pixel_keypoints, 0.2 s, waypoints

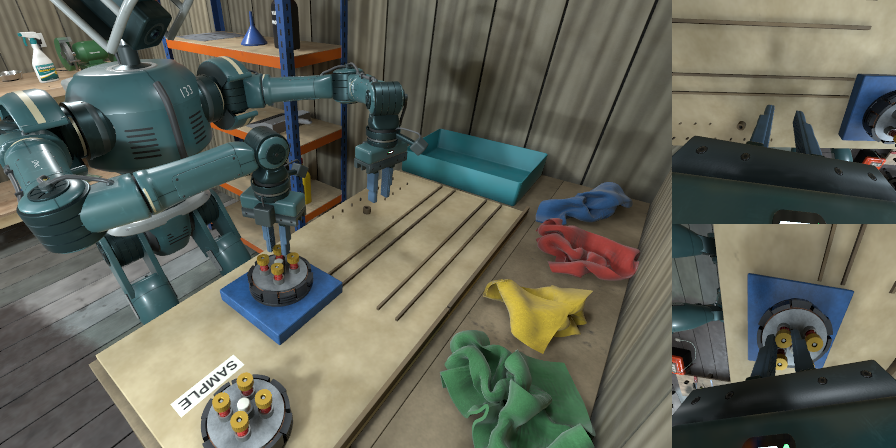R -115 45 731, 1 83 56, 95 18 -27, 21. L 96 -68 819, 1 83 55, -79 35 -51, 28. Base. Camera 567, -1 -83 -56

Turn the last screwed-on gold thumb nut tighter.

R436453500432528501453535498 L545377501534459501549449501 B500500500
